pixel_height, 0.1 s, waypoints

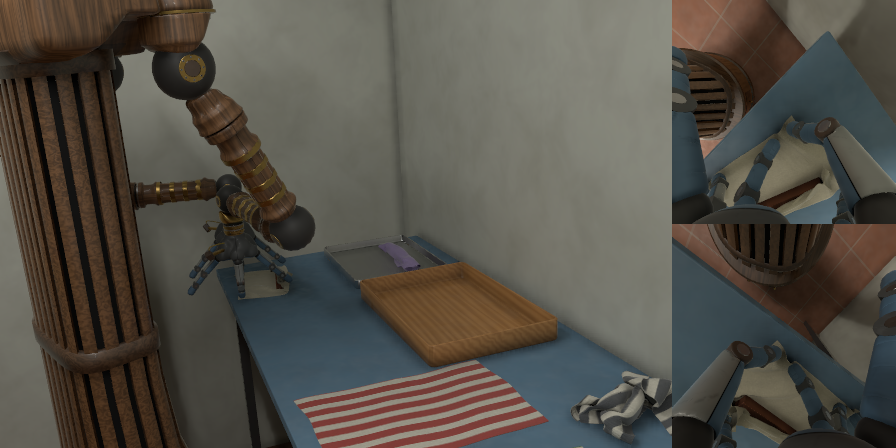R -341 706 1936, 0 100 1, -18 -1 98, 21, tips 0 -18 179, 146 0 157, 0 22 179, -145 0 159. L -372 706 2106, 0 100 0, -30 0 96, 21, tips 0 19 179, 146 0 157, 0 -22 179, -146 0 158. Base. Camera 725, -2 26 97, 100 8 0

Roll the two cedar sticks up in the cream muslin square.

R240290017500500500498t500503501i500500500m501501500r497500498 L238272016500500500499t500497500i501500499m499499500r499500500 B500500500
